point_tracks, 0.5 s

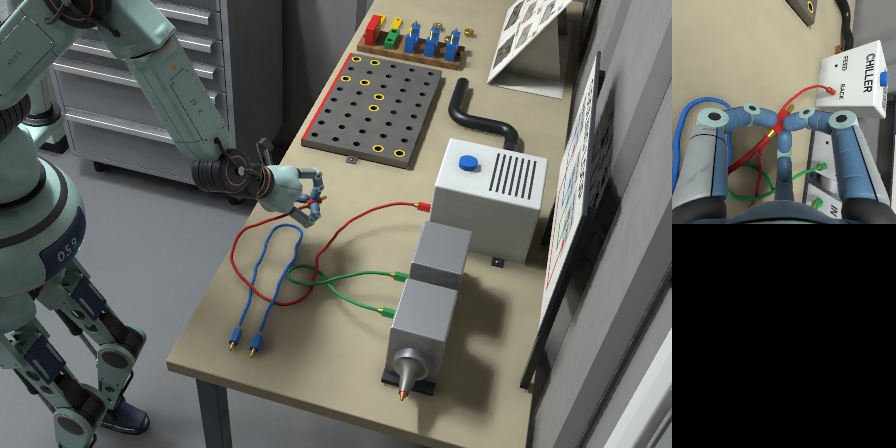R -40 -46 1423, 60 17 78, 78 8 -61, 11, tips 0 -17 132, 6 4 132, -14 8 133. Base. Camera 1053, 4 -72 -69
0: (272.7, 186.0, 1.329)
1: (308.1, 198.7, 1.433)
2: (320.4, 199.7, 1.414)
3: (0.000, -0.017, 0.132)
4: (0.006, 0.004, 0.132)
5: (-0.014, 0.008, 0.133)
base: (0.000, 0.000, 0.000)

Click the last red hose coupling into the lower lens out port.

0: (272.8, 211.5, 1.283)
1: (319.7, 234.6, 1.363)
2: (325.6, 237.5, 1.348)
3: (0.000, -0.012, 0.130)
5: (-0.008, 0.002, 0.128)
